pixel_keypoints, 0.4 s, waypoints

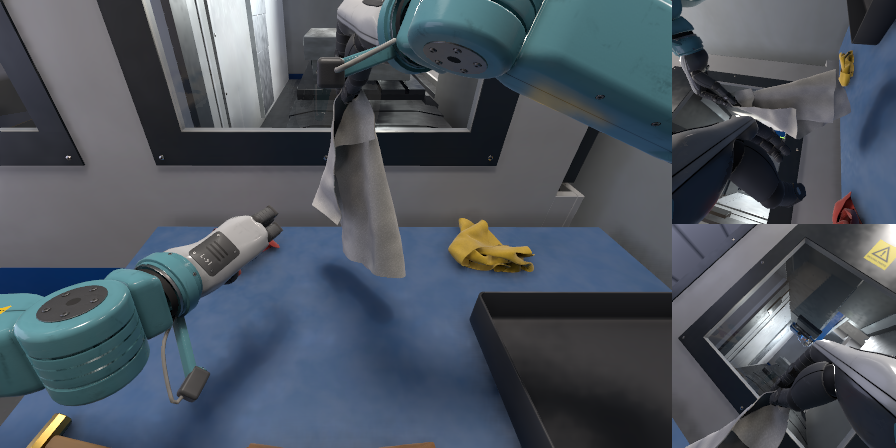R 13 -171 391, -18 29 94, -22 -94 25, 0, tips 15 39 126, 21 48 125, 6 50 125. L -119 32 440, -9 4 99, -70 70 -9, 44, tips 15 -17 124, 22 -76 125, 4 -76 125. Base. Head 0 36. Camera 468, 0 -81 -58

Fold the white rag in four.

R535146503513296505510277505t504534484i498481490m499491495 L435573507415552498452512495t500500500i500500500m500500500 B500500500
